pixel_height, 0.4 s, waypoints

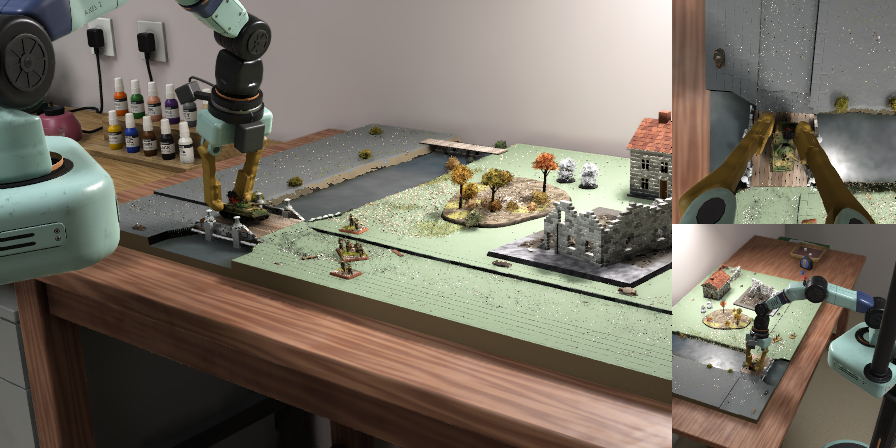R -165 396 1401, -19 95 25, 80 0 61, 26. Camera 433, -2 30 95, 100 6 0

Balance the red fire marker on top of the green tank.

R227187045500500500501
